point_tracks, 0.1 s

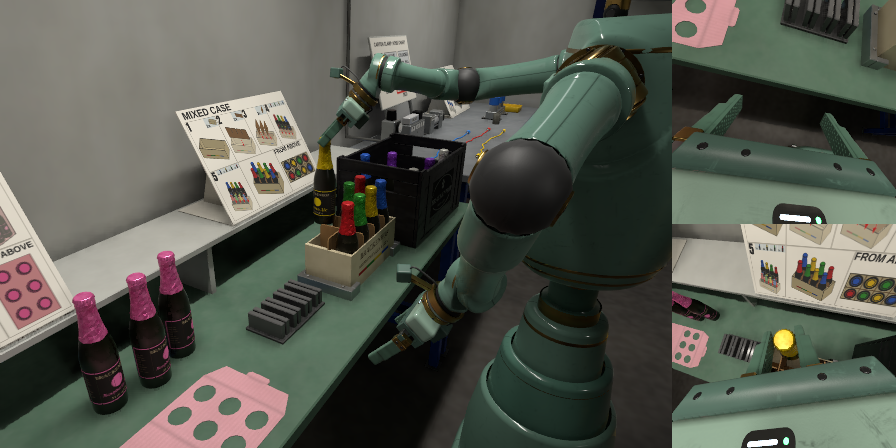R -28 -206 1088, -67 66 35, 7 -41 91, 30. L 100 208 819, -56 56 61, 49 -36 79, 110. Base. Camera 610, 1 -91 -41
0: (357.1, 101.3, 1.046)
1: (322.3, 140.8, 1.065)
2: (324.4, 136.0, 1.110)
10: (434.9, 307.1, 0.747)
11: (402.5, 317.8, 0.871)
12: (374.3, 357.6, 0.768)
base: (0.000, 0.000, 0.000)

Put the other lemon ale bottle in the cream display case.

0: (362.1, 104.6, 1.043)
1: (327.3, 143.8, 1.065)
2: (328.9, 139.5, 1.105)
10: (435.3, 307.1, 0.746)
11: (402.8, 317.7, 0.871)
12: (374.6, 357.5, 0.768)
